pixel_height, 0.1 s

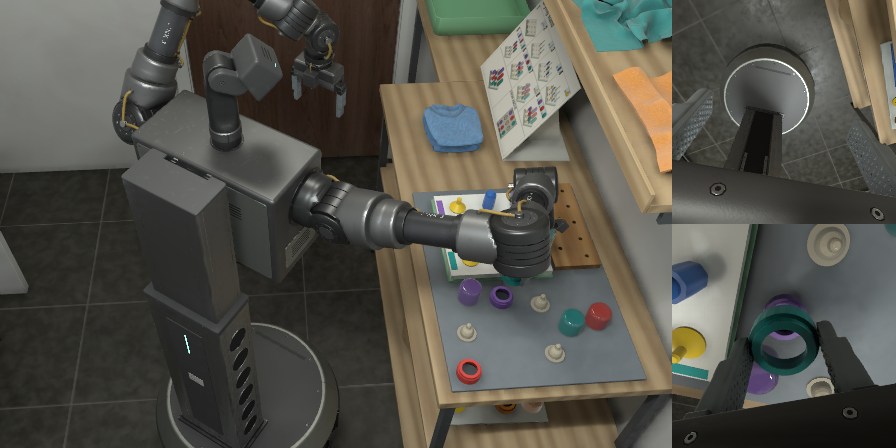R 440 1345 1001, 0 100 0, 57 0 -82, 53. L -16 1172 1375, 0 100 0, 85 0 -52, 110. Base. Camera 1458, 2 76 64, 100 -2 0

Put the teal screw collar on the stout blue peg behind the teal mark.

R512248126500500500494 L317101286500500500500 B500500500
